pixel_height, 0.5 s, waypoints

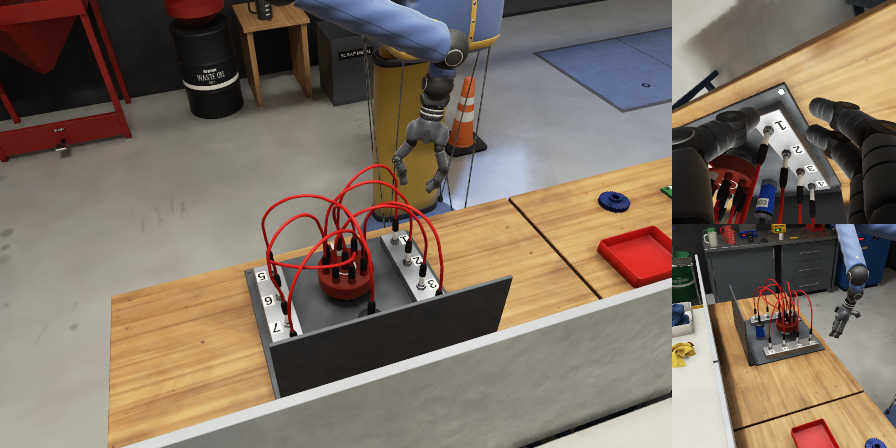R 190 842 1098, -16 96 -25, 97 10 -23, 49, tips 0 -36 176, 15 34 178, -15 35 178. Base. Camera 1003, -3 67 74, 100 4 0

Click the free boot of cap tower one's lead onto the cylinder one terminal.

R417179162501500500501t500500501i500500499m500500500 B500500500
